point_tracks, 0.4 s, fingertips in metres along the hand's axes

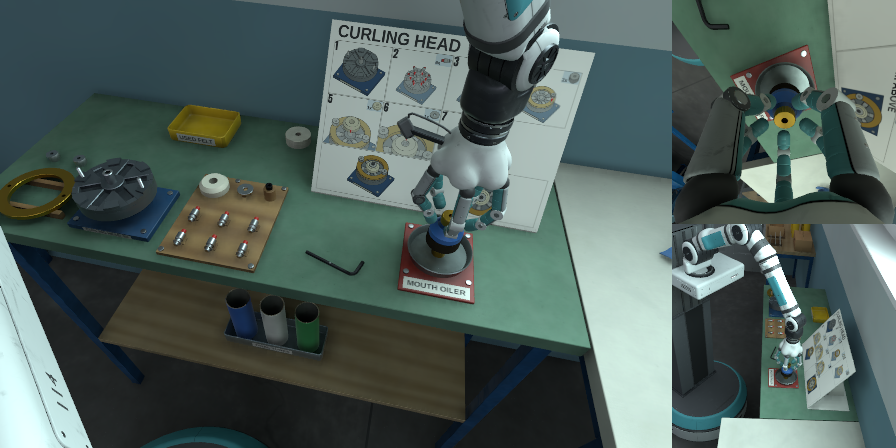R 175 -14 606, -4 67 74, 100 -3 8, 42, tips 0 -29 147, 28 -9 146, 17 23 147, -17 23 146, -27 -9 146. Base. Camera 542, 3 -66 -75
0: (473.9, 149.9, 0.517)
1: (430.6, 214.1, 0.604)
2: (470.4, 213.0, 0.608)
3 thumb: (0.000, -0.029, 0.147)
4 index: (0.028, -0.009, 0.146)
5 middle: (0.017, 0.023, 0.147)
6 ring: (-0.017, 0.023, 0.146)
7 little: (-0.027, -0.009, 0.146)
base: (0.000, 0.000, 0.000)

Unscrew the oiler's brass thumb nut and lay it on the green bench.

0: (472.6, 152.3, 0.519)
1: (429.5, 210.0, 0.614)
2: (470.4, 220.3, 0.603)
5 middle: (0.018, 0.023, 0.147)
7 little: (-0.028, -0.009, 0.147)
